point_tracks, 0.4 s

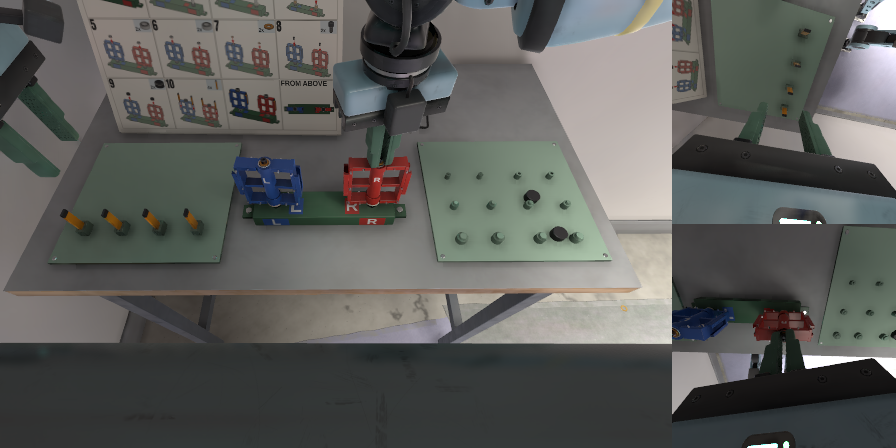R 56 -88 409, 0 50 87, 96 -23 13, 7. L -323 -86 369, -1 50 87, 0 87 -50, 45. Base. Head 0 60. Camera 442, 0 -50 -87
0: (394.3, 66.8, 0.305)
1: (369.2, 155.8, 0.407)
2: (389.4, 151.4, 0.411)
10: (-56.1, 45.0, 0.265)
11: (39.6, 169.7, 0.353)
12: (64.4, 127.2, 0.386)
base: (0.000, 0.000, 0.000)
head: (0.001, 1.049)

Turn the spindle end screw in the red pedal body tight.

0: (392.3, 67.8, 0.304)
1: (371.4, 150.5, 0.412)
2: (384.3, 158.1, 0.406)
10: (-56.4, 45.5, 0.266)
11: (39.3, 170.0, 0.353)
12: (64.1, 127.5, 0.386)
head: (0.003, 1.048)
